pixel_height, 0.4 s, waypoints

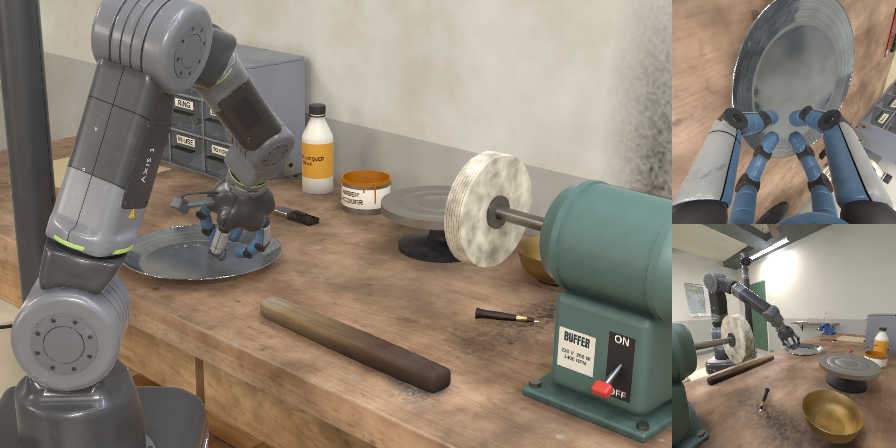R -165 575 1621, -25 81 54, 41 -41 81, 24, tips 0 -20 147, 19 0 146, 0 20 146, -20 0 146. Camera 632, 0 32 95, 100 0 0

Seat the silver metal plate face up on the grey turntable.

R220253058500511499499i500500500m500500500r500500500
